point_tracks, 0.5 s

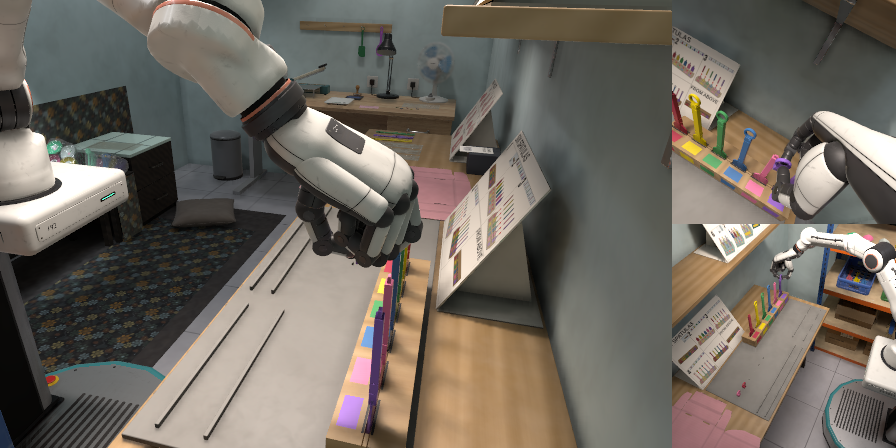R 29 43 546, 2 82 58, 98 9 -15, 0, tips 25 53 154, 27 78 157, 9 64 89, -14 61 79, -31 60 72. Base. Camera 1315, 3 -91 -42
0: (361.4, 168.9, 0.477)
1: (351.2, 258.8, 0.547)
2: (368.2, 260.5, 0.544)
3: (0.025, 0.053, 0.154)
4: (0.027, 0.078, 0.157)
5: (0.009, 0.064, 0.089)
6: (-0.014, 0.061, 0.079)
7: (-0.031, 0.060, 0.072)
base: (0.000, 0.000, 0.000)

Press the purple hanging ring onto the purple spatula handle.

0: (398.6, 184.2, 0.432)
1: (371.8, 289.4, 0.487)
2: (390.9, 293.4, 0.483)
3: (0.027, 0.061, 0.151)
4: (0.028, 0.069, 0.152)
6: (-0.014, 0.062, 0.079)
